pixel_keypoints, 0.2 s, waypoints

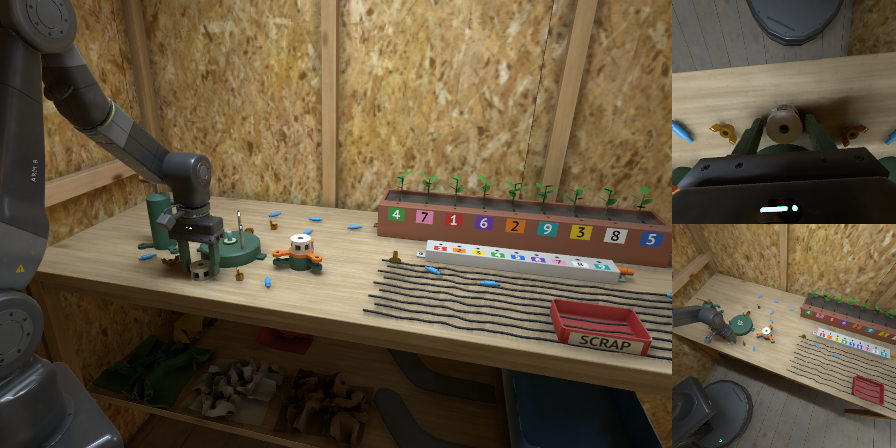R -305 98 966, -1 93 38, -96 -10 24, 60. Base. Camera 1341, 0 -93 -38

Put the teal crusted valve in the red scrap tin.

R358487498381564499350557499
